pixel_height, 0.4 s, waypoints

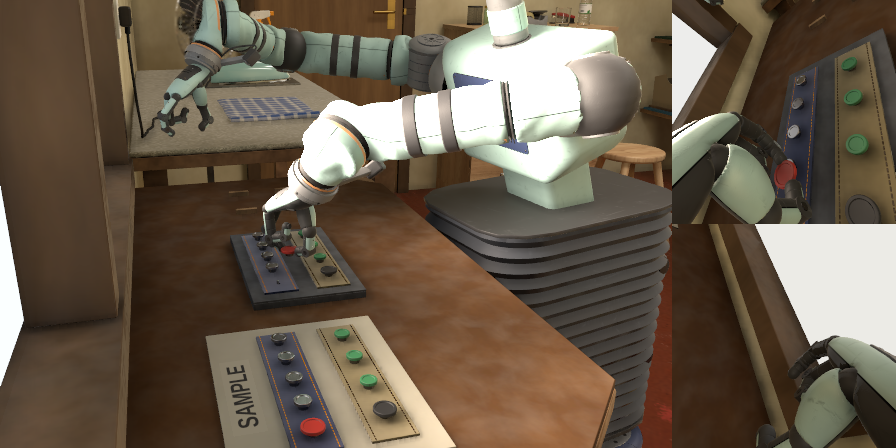R -252 242 1124, 0 100 0, -65 0 -76, 34, tips 12 8 93, 13 71 94, 6 36 62. L -64 351 849, 0 100 0, 82 0 -58, 10, tips 15 -23 91, 15 -54 92, 6 -37 55. Base. Camera 406, 0 34 94, 100 0 0

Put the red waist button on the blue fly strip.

R187132164500500500501t500500500i500501500m500500500 L274270048500485500490t500497499i500503499m500500501 B500500500
